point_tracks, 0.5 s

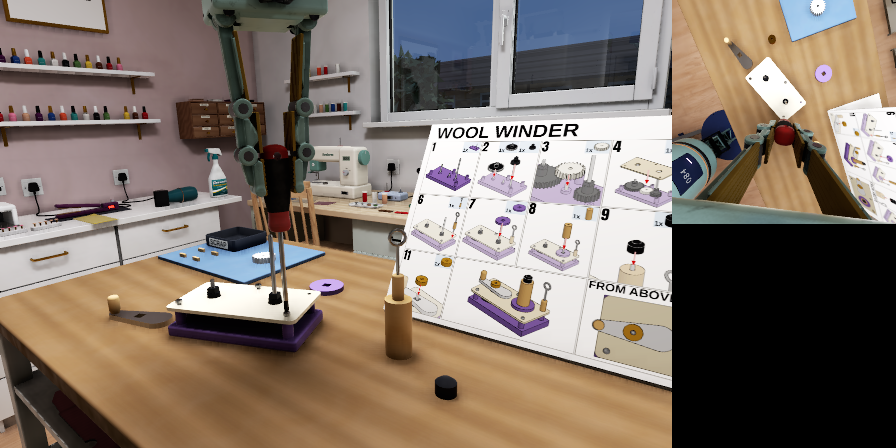R -70 -60 502, 4 97 22, 92 -13 38, 31. Base. Camera 270, -4 -97 -22
0: (266.9, 62.0, 0.476)
1: (253.3, 173.3, 0.493)
2: (295.7, 169.8, 0.512)
base: (0.000, 0.000, 0.000)

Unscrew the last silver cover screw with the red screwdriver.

0: (268.9, 62.1, 0.476)
1: (269.5, 171.6, 0.506)
2: (284.6, 171.6, 0.498)
